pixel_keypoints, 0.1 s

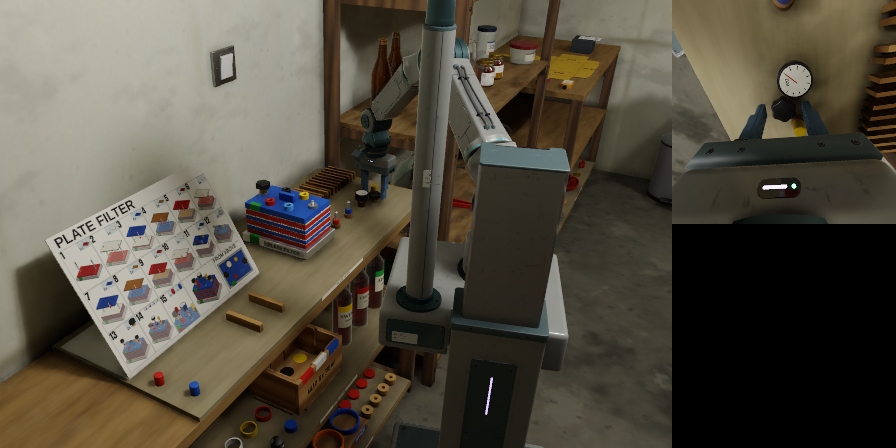R 112 -94 1819, 0 88 48, -83 -27 49, 51. Base. Camera 833, 0 -88 -48

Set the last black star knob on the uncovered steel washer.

R538398502547459502527451502 B500500500
